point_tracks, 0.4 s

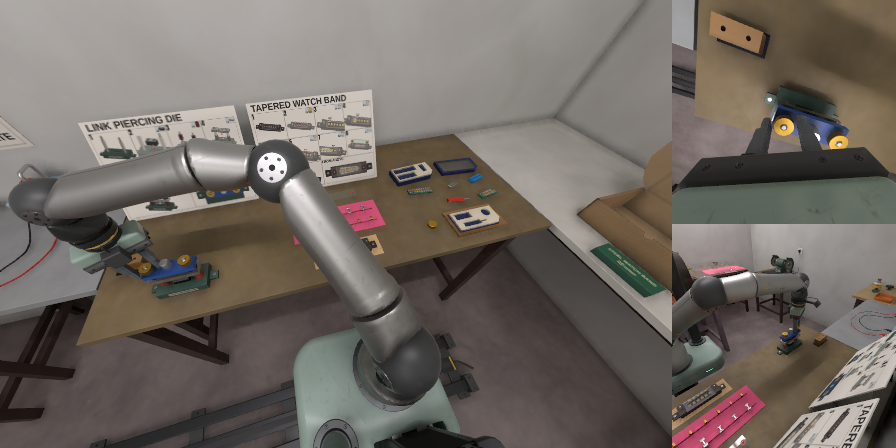R -451 104 530, 0 62 78, 77 -50 39, 36. Base. Camera 584, 0 -62 -79
0: (103.2, 238.1, 0.435)
1: (130.9, 273.8, 0.518)
2: (157.2, 260.2, 0.541)
base: (0.000, 0.000, 0.000)

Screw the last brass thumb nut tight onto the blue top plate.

0: (102.7, 238.3, 0.435)
1: (135.2, 272.2, 0.521)
2: (152.6, 262.0, 0.537)
